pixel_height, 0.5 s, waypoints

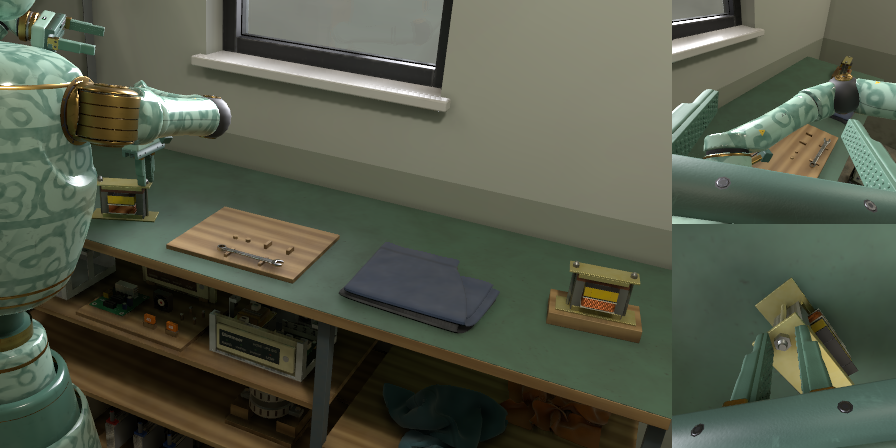R -438 708 1745, 1 100 0, -40 1 -92, 21. L -515 343 1649, 98 18 13, 11 15 -98, 110. Base. Camera 815, 3 42 91, 100 -7 0

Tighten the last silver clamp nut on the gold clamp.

R144166143503492499539 L093039471 B500500500
